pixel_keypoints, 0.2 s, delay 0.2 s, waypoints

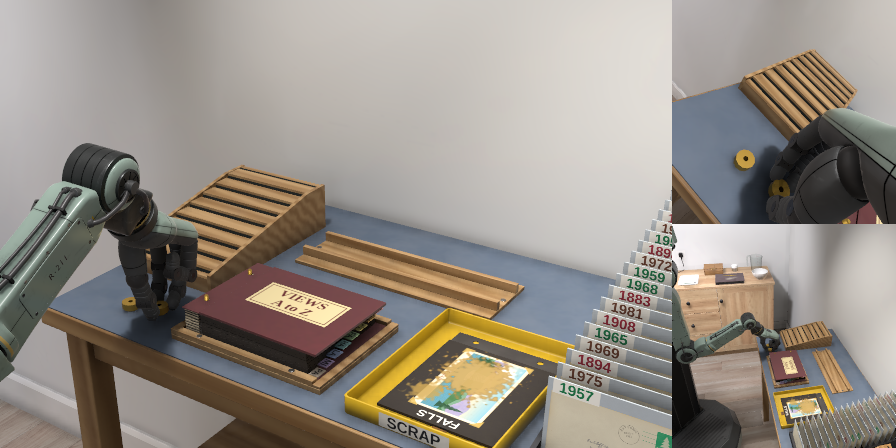R -242 106 1334, 2 91 41, 34 -39 85, 14, tips 20 41 148, 31 74 149, 8 74 149, -14 51 67. Base. Camera 666, -2 -91 -41

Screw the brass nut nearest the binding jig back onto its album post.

R314496500319621505326611496t501511497i499494498m500496498r500500500 B500500500
